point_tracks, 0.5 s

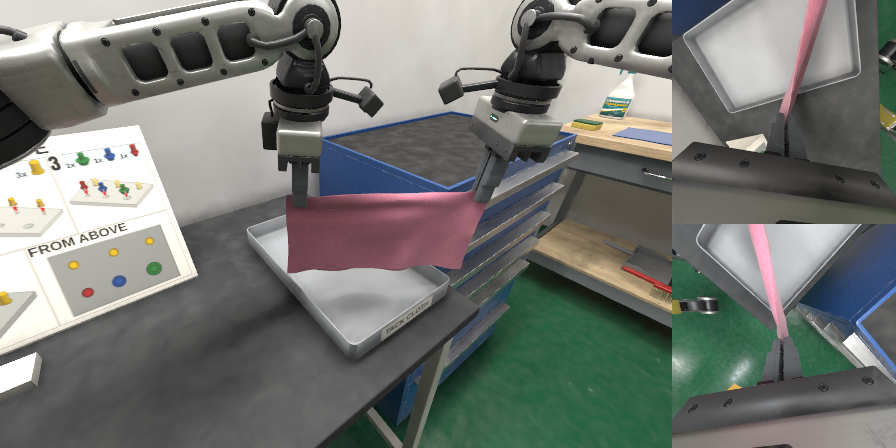R 215 -47 432, -7 80 60, -6 -60 80, 3. L -52 -40 419, -10 75 66, 5 66 -75, 2. Base. Camera 1215, 0 -85 -53
0: (516.1, 106.9, 0.360)
1: (484.2, 195.0, 0.423)
2: (477.3, 187.2, 0.441)
10: (300.4, 111.7, 0.341)
11: (298.6, 199.9, 0.411)
12: (299.2, 190.7, 0.428)
base: (0.000, 0.000, 0.000)

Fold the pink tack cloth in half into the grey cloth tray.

0: (514.4, 106.0, 0.360)
1: (483.1, 194.4, 0.422)
2: (476.1, 186.4, 0.441)
10: (299.1, 111.6, 0.340)
11: (297.5, 199.8, 0.411)
12: (298.2, 190.7, 0.427)
base: (0.012, 0.000, -0.065)
